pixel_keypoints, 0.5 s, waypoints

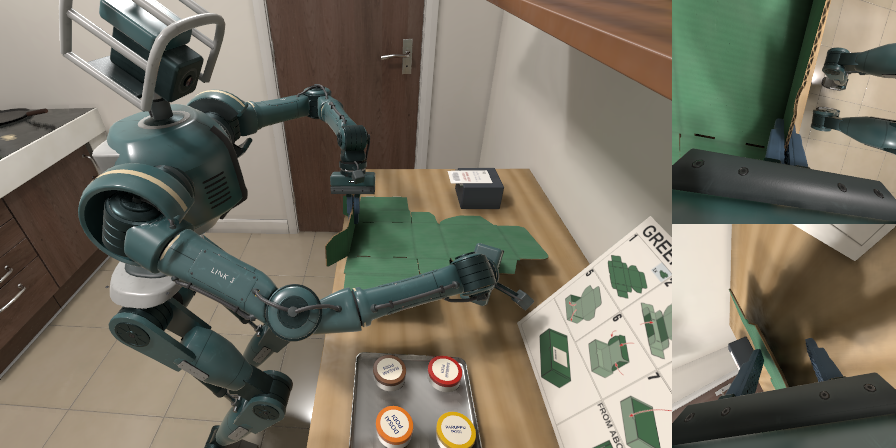R 327 107 837, 47 11 87, -29 96 4, 59. L 46 -14 1028, 3 94 35, -99 -2 13, 3. Base. Camera 1417, -6 -82 -57

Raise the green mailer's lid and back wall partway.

R638558547653534540642585540 L516432493514496501520497502 B500500500
